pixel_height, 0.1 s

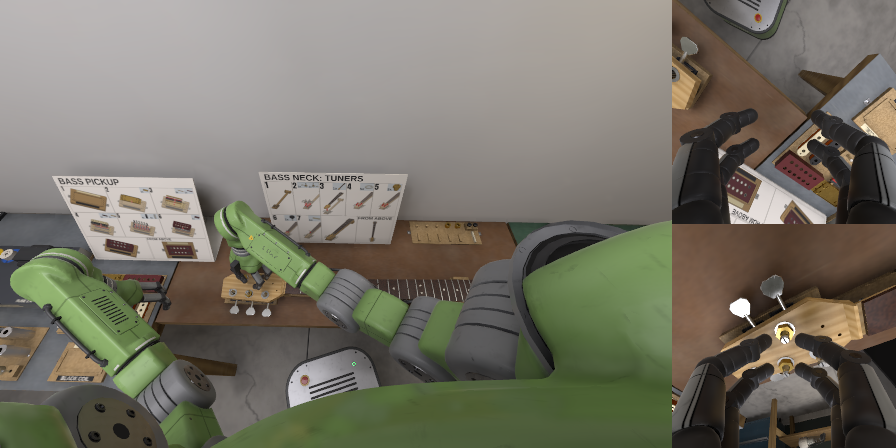R -250 713 264, -9 98 -18, 89 -1 -45, 23, tips 18 -20 146, 18 20 146, -18 20 146, -18 -19 147. L -491 659 156, 0 100 0, -78 0 -63, 55, tips 19 36 147, 18 -36 147, -18 -36 147, -18 35 147. Base. Head -16 57. Camera 793, 0 84 54, 100 0 0

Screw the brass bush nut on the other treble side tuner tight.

R255278080500444500499t500500501i500500500 L148309134500500500499i500500500m500500500r500500500
